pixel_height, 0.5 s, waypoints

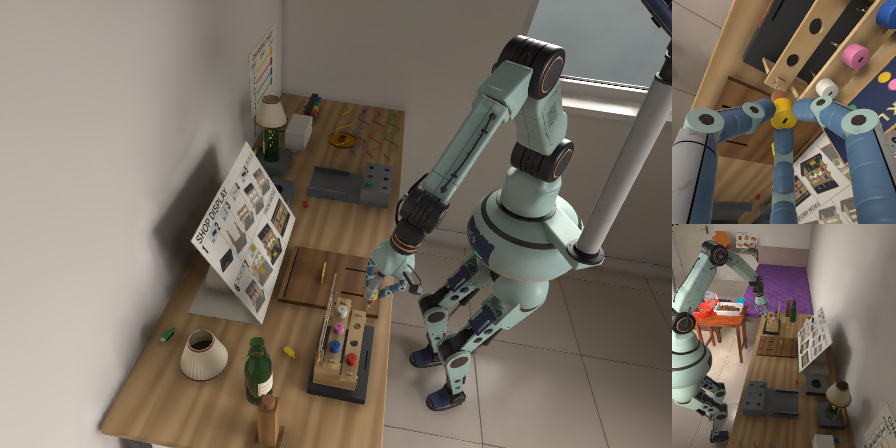R 157 788 676, -25 97 -1, -97 -24 9, 18, tips 0 -17 146, 15 9 146, -15 8 146. Base. Camera 971, 6 66 75, 100 -9 0

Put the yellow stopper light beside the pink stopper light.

R364321161504509506485t500510496i488493494m512492494 B500500500
